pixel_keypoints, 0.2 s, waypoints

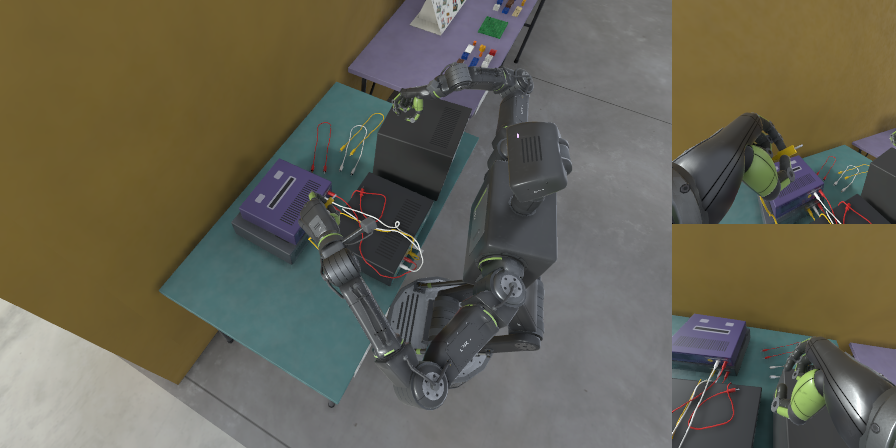R 220 -351 1344, -29 72 63, -70 -61 37, 11, tips 17 29 106, 17 66 108, 6 44 74, -10 40 66, -21 39 59. L -23 -51 1007, 17 -32 93, 74 67 9, 0, tips 18 -35 105, 19 -56 107, 7 -45 63, -10 -43 56, -22 -42 51. Base. Camera 1391, 0 -51 -86

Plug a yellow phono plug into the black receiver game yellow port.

R580291500569346499560337501t500500500i500500500m500500500r500500500l501500500 L480490500492471500488466500t502484491i503516490m500500500r500500500l501501501 B500500500
